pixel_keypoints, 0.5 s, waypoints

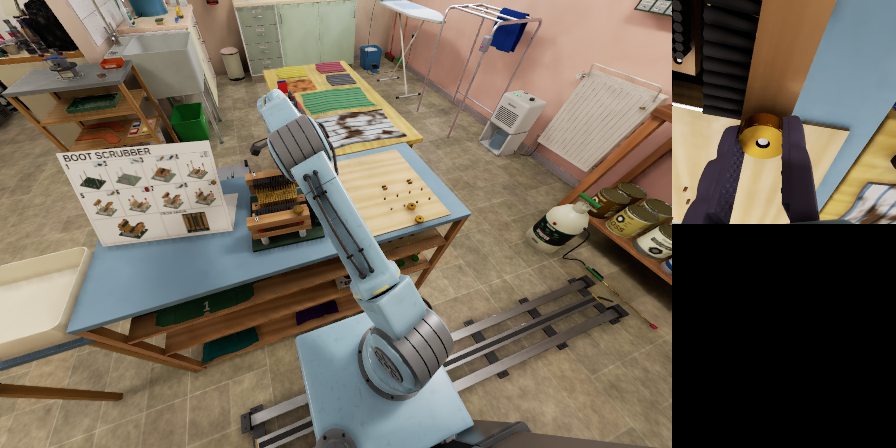R -176 -213 827, 0 62 78, -68 -57 46, 27. Base. Head -19 52. Camera 664, 0 -62 -78

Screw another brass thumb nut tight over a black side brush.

R449361503453410509456405497 B500500500
